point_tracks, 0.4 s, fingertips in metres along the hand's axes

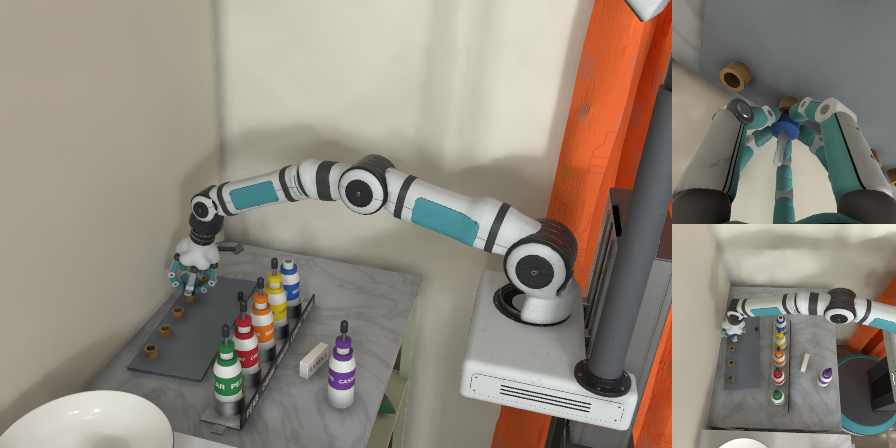R -361 150 1707, -30 78 55, -53 34 -78, 27, tips 0 -20 146, 22 -7 146, 13 18 147, -13 18 146, -20 -6 146. Base. Camera 995, 4 -88 -46
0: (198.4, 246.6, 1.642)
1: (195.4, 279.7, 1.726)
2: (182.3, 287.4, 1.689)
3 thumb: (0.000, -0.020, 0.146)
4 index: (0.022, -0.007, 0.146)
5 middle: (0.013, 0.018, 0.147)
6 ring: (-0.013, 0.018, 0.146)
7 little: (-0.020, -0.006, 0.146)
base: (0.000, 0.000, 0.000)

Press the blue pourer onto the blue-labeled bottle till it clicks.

0: (214.4, 220.5, 1.604)
1: (209.0, 257.1, 1.681)
2: (200.0, 262.2, 1.656)
3 thumb: (0.000, -0.007, 0.141)
4 index: (0.005, -0.001, 0.138)
5 middle: (0.002, 0.002, 0.138)
6 ring: (-0.003, 0.005, 0.138)
7 little: (-0.006, -0.002, 0.138)
